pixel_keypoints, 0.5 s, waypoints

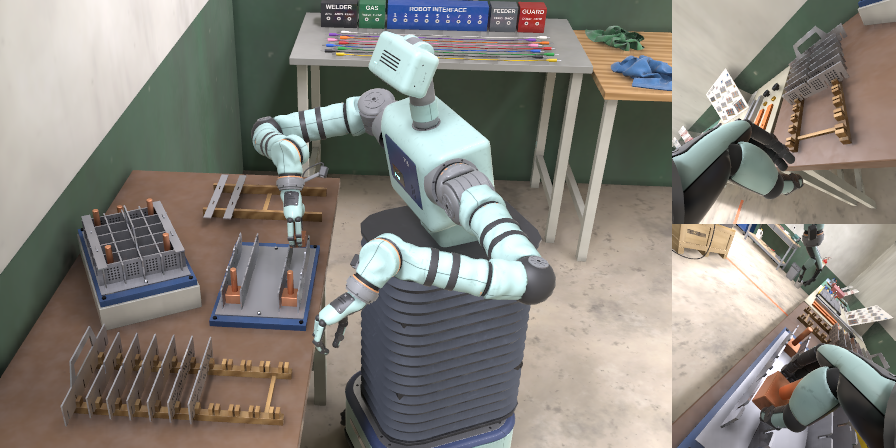R -89 33 1901, 9 85 51, -8 52 -85, 32, tips 12 16 104, 18 60 105, 3 61 106. L -12 230 1525, -8 87 48, 83 -22 52, 14, tips 12 -26 105, 17 -52 106, 4 -53 106. Base. Camera 1105, 0 -85 -52

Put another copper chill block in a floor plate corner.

R463459502463519499462531506t502522494i499486496m501491497 L498600500499675499486681501t500500500m500500500 B500500500
